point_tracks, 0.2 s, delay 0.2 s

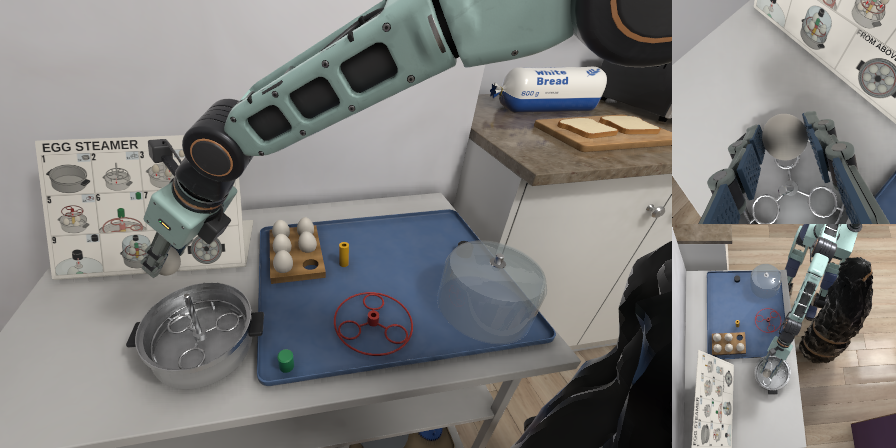R -272 50 559, -55 49 67, 40 -55 73, 41. Base. Camera 544, 0 -82 -57
0: (184.9, 216.0, 0.479)
1: (150.1, 266.3, 0.537)
2: (179.0, 242.8, 0.582)
base: (0.000, 0.000, 0.000)

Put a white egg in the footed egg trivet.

0: (187.0, 257.0, 0.504)
1: (153.0, 300.7, 0.562)
2: (179.5, 275.9, 0.606)
